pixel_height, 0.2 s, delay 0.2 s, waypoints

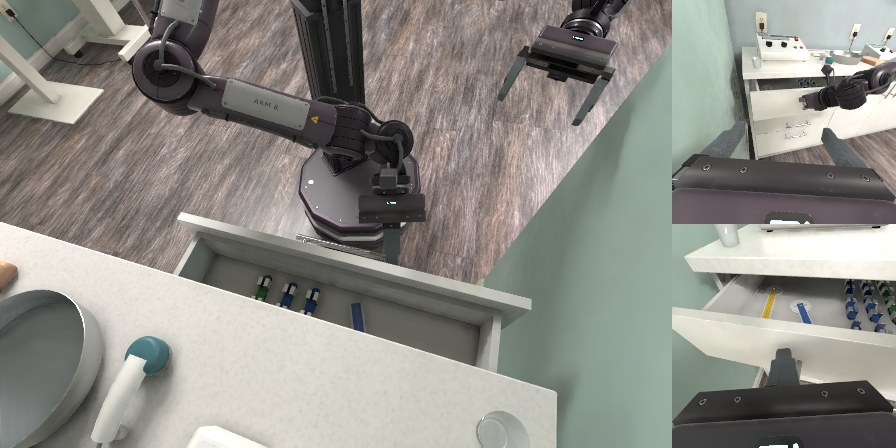R 38 555 229, -2 56 -83, -100 -1 2, 0. L 291 416 441, -55 34 -76, -81 0 59, 110. Camera 626, -10 87 49, 99 11 0

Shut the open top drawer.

R377318066481506500500 L540103210500499501500
